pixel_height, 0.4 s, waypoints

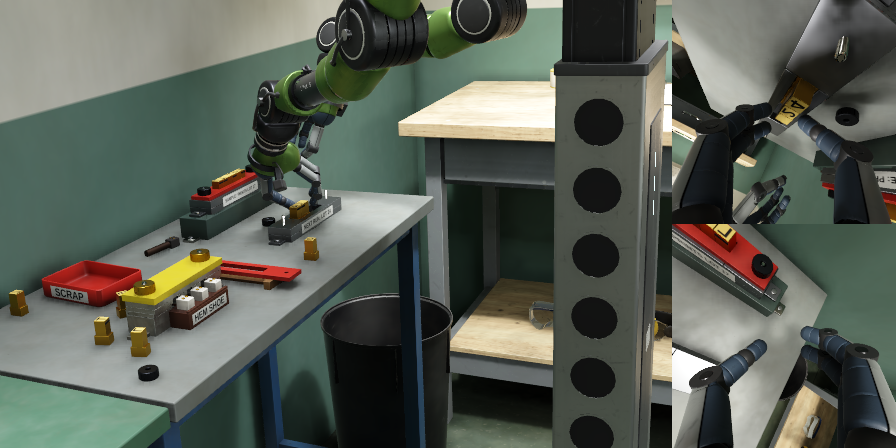R -99 409 1846, -48 82 31, -14 -43 89, 37, tips 0 -28 145, 12 27 147, -12 26 146. L -94 466 1665, 34 81 47, -94 32 13, 28, tips 0 24 146, 12 -21 147, -12 -21 146. Base. Camera 519, -2 30 95, 100 6 0

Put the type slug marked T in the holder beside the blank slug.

R299147111500500500501t500499500i500500500m500500500 L281185093493454495499t500499500i500499500m500499501 B500500500
